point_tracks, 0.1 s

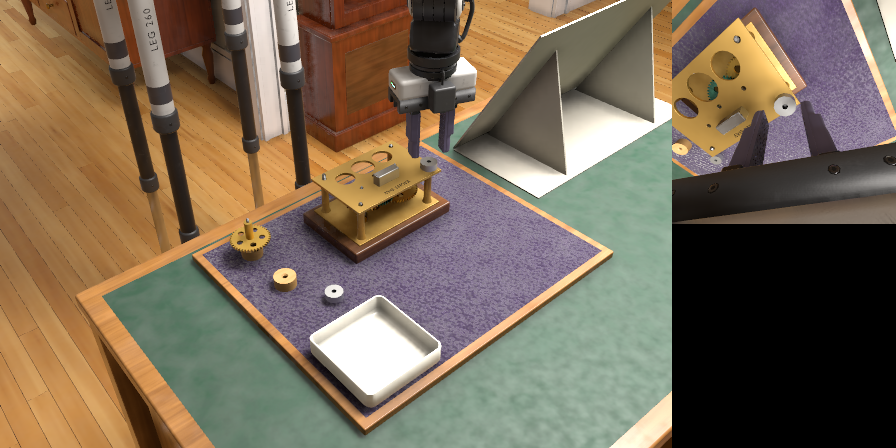R 135 -115 1028, 4 78 62, 96 -20 20, 36. Base. Camera 697, -4 -78 -63
0: (431.9, 68.3, 0.953)
1: (409.8, 147.7, 1.022)
2: (445.9, 140.7, 1.033)
base: (0.000, 0.000, 0.000)

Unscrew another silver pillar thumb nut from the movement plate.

0: (431.2, 73.5, 0.957)
1: (409.6, 151.8, 1.027)
2: (445.7, 144.8, 1.037)
